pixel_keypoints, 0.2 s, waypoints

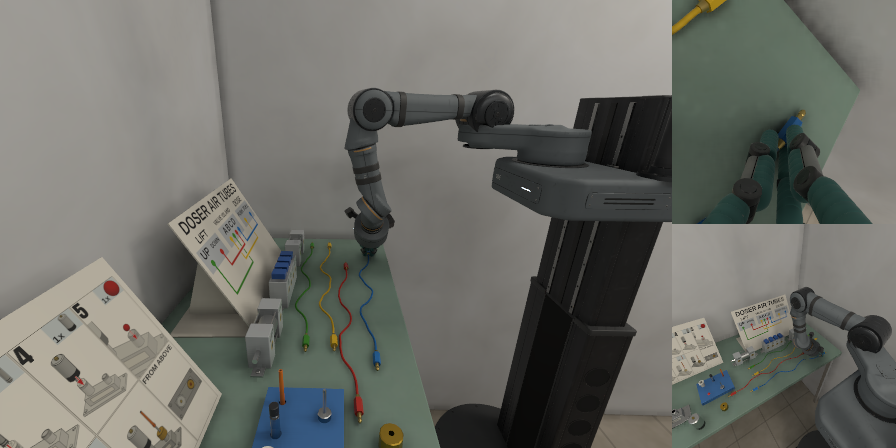R 110 93 1102, 4 47 88, 5 -88 46, 11. Base. Camera 477, 1 -94 -34

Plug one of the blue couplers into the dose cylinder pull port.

R533515500531543502531534498 B500500500
